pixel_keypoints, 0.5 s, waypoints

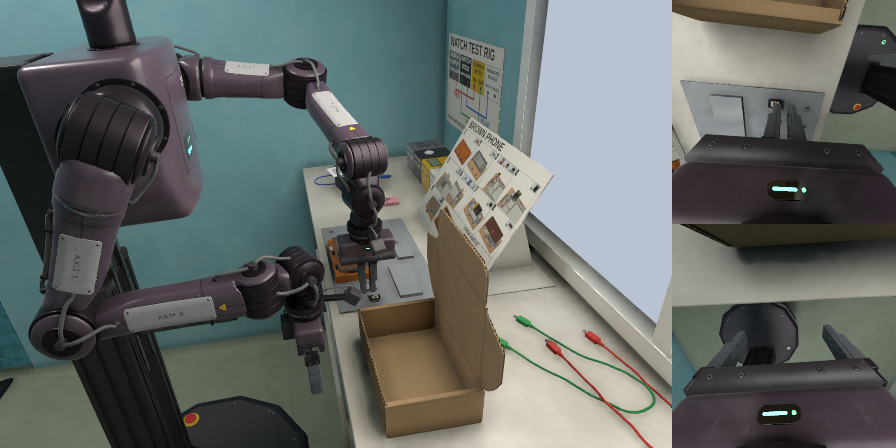R -45 261 889, 8 88 47, 17 45 -88, 110. L 67 130 997, 8 88 47, -99 13 -8, 9. Base. Camera 1395, -8 -88 -47

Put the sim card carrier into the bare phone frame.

R468630500 L529528513523602512539598513 B500500500
